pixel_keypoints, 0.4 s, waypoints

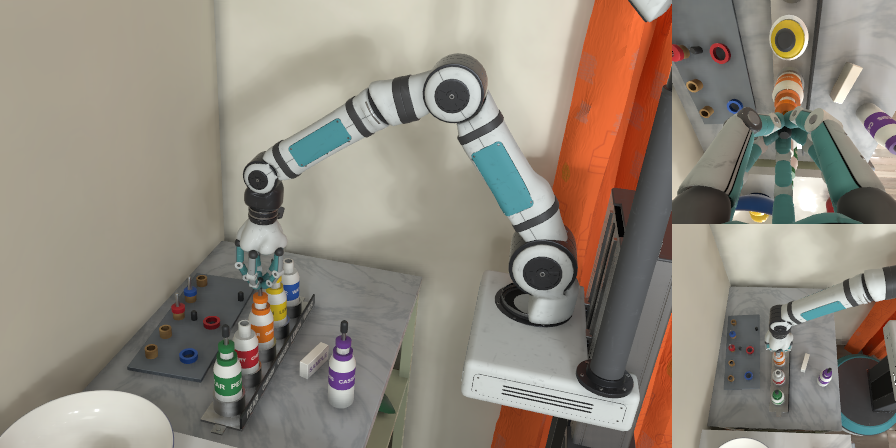R -162 119 1469, -9 88 48, 34 48 -81, 9, tips 0 -11 146, 11 -4 146, 8 11 146, -9 10 146, -11 -3 146. Base. Camera 995, 4 -88 -46

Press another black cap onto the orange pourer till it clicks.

R426510501422577502425591499t500499500i501500500m500501500r500501500l500499500 B500500500
